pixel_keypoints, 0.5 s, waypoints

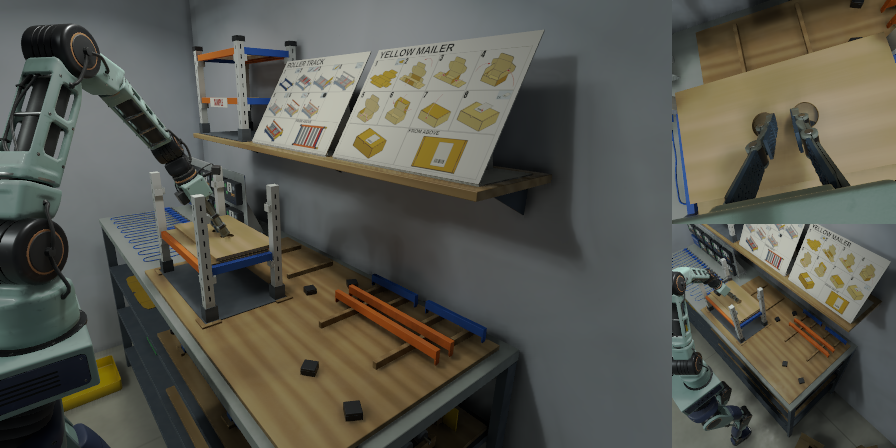R -349 14 1193, 35 77 54, 62 24 -75, 23. Base. Camera 568, 1 -95 -30

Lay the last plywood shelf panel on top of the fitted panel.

R357462492377509488380512495
